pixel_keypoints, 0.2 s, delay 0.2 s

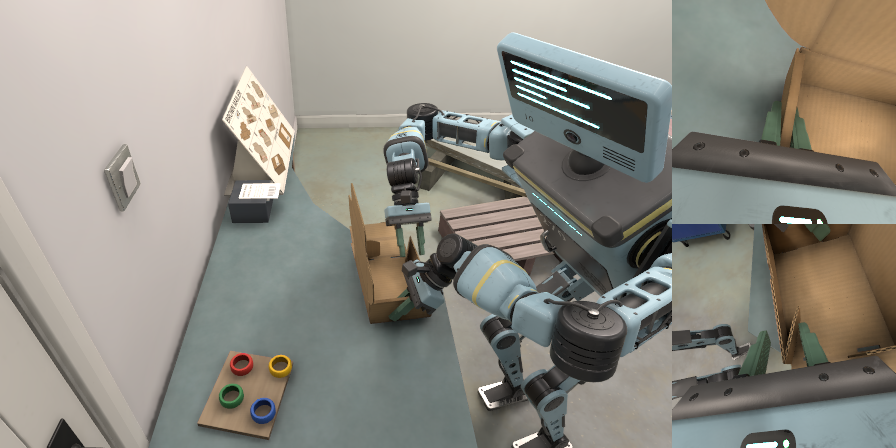R 197 71 1216, 10 99 -10, -99 9 -10, 39. L 134 203 1078, -60 67 43, -13 -62 78, 9. Base. Camera 864, -2 -78 -63

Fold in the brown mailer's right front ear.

R566467507587533508557537507 L593586505556628501557639506 B500500500
